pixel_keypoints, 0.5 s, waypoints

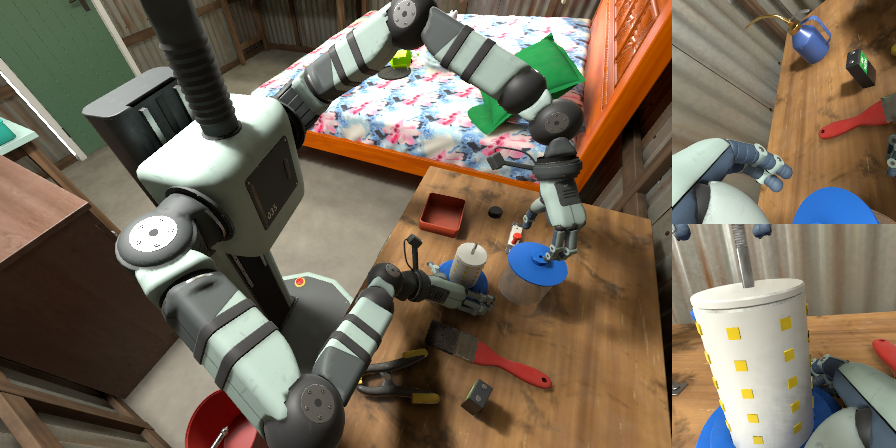R 277 126 666, 61 -11 78, 73 47 -51, 81, tips 13 -31 88, 18 110 90, 3 110 90, -10 111 88. L 369 28 542, 10 65 76, -17 -74 65, 60, tips 13 -4 104, 20 -77 105, 6 -76 105, -8 -34 54. Base. Camera 1398, -10 -66 -75

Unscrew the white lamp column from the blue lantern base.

R605608500602565500644602500t499501500i500500500m500500500r500500500 L693441491676493481659539504t500503500i500499500m500497500r500500501 B500500500
